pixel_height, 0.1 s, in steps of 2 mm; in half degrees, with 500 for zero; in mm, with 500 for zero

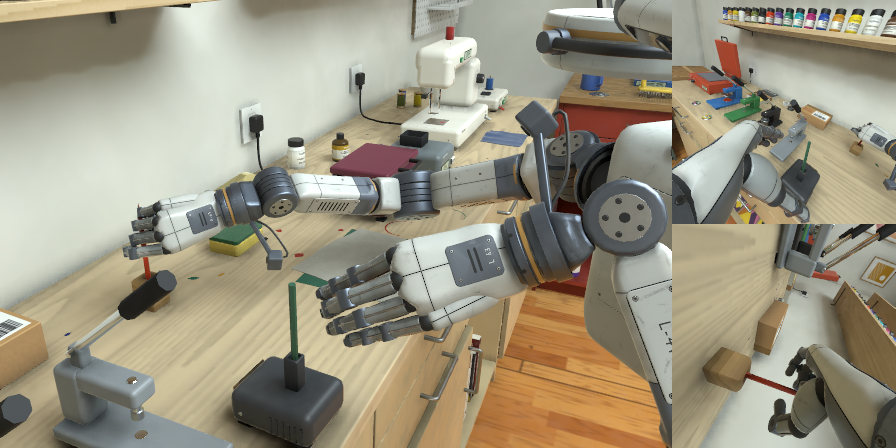R -299 399 832, -87 33 35, -40 -7 -91, 22, tips 17 21 107, 17 72 108, 7 43 72, -10 40 64, -21 39 58. L 44 293 511, -44 66 61, 86 10 50, 96, tips 15 12 123, 21 -106 124, 4 -106 125, -13 -107 122, -28 -104 102. Camera 1407, 0 40 91, 100 0 0

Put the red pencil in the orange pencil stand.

R138242504500500500501t500499500i500501500m500500501r500500502l500500501 L381287557
